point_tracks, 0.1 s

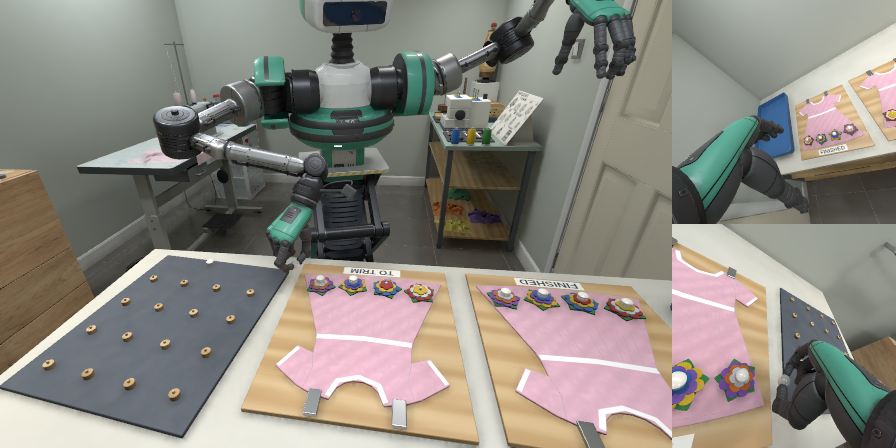R -90 95 735, 2 90 44, -61 36 -71, 6, tips 18 32 106, 18 61 108, 7 45 65, -10 43 57, -22 41 52. L 463 -293 638, 3 89 45, -13 -44 89, 96, tips 15 12 123, 21 -106 124, 4 -106 125, -13 -107 122, -28 -104 102. Base. Camera 1264, -3 -89 -45
0: (289.3, 217.0, 0.682)
1: (297.6, 264.0, 0.744)
2: (289.5, 269.3, 0.726)
3: (0.018, 0.032, 0.106)
4: (0.018, 0.061, 0.108)
5: (0.007, 0.045, 0.065)
6: (-0.010, 0.043, 0.057)
7: (-0.022, 0.041, 0.052)
10: (599.0, -7.2, 0.584)
11: (557.0, 67.7, 0.690)
12: (604.3, 70.0, 0.587)
13: (0.015, 0.012, 0.123)
14: (0.021, -0.106, 0.124)
15: (0.004, -0.106, 0.125)
16: (-0.013, -0.107, 0.122)
17: (-0.028, -0.104, 0.102)
base: (0.000, 0.000, 0.000)

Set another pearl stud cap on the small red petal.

0: (317.4, 218.3, 0.674)
1: (322.8, 266.4, 0.733)
2: (317.5, 270.9, 0.718)
3: (0.018, 0.036, 0.105)
4: (0.019, 0.057, 0.106)
6: (-0.011, 0.043, 0.057)
7: (-0.021, 0.041, 0.052)
10: (599.1, -7.2, 0.584)
11: (557.0, 67.7, 0.690)
12: (604.3, 70.0, 0.587)
